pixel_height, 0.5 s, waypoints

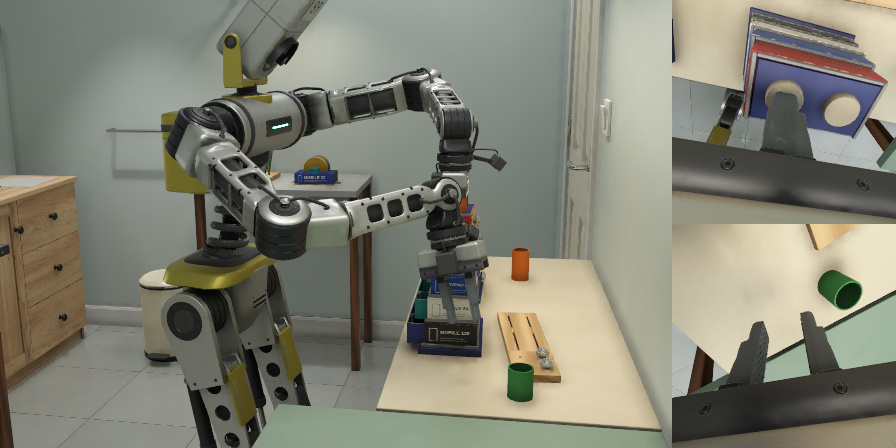R 212 456 1296, 19 96 -21, 90 -25 -35, 31. L 228 360 1525, 1 100 -1, -19 -1 -98, 0. Base. Camera 577, 0 22 98, 100 2 0

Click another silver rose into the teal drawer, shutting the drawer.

R495318110528530496501 L453235205501500500501 B500500500
